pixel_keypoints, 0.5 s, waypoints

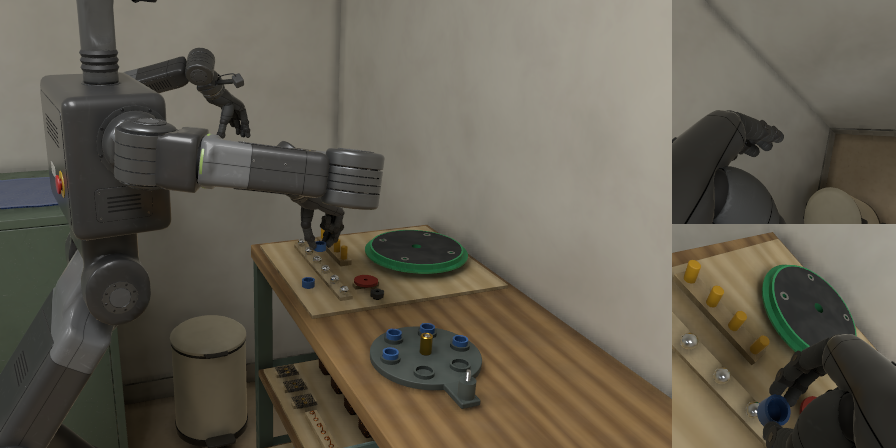R -35 39 1539, -2 94 35, 81 -19 56, 21, tips 15 29 124, 24 66 125, 7 65 124, -10 42 56, -22 42 51. L -275 -231 1881, -3 94 35, -49 29 -82, 96, tips 15 12 123, 21 -106 124, 4 -106 125, -13 -107 122, -28 -104 102. Base. Camera 668, 3 -94 -35

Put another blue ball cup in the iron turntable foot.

R516473432508556438520554429t501511497i499492498m500495498r500500500l501499500 L396302500383376500410363500 B500500500
